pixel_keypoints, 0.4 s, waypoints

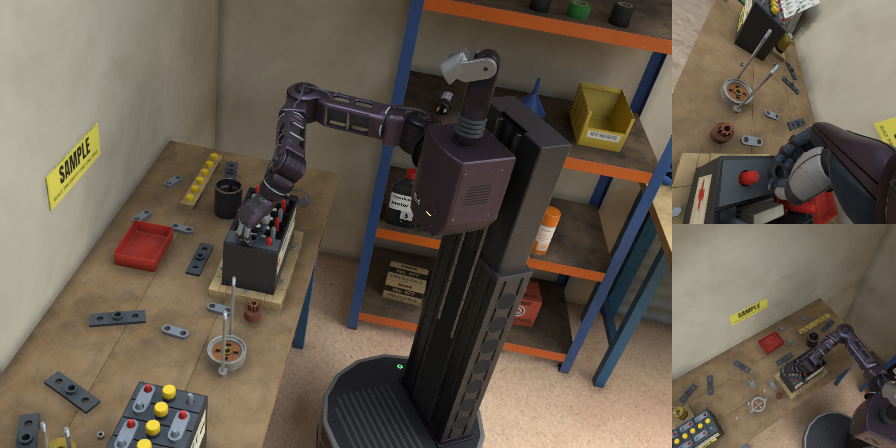R -198 32 1680, -14 67 73, -76 40 -51, 18, tips 13 24 104, 19 54 105, 5 55 106, -9 36 47, -18 35 43. Base. Camera 2011, 13 -79 -59

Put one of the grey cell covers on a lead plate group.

R421461512421518502413522505t502519493i499492497m500492496r500500500l501499501 B500500500
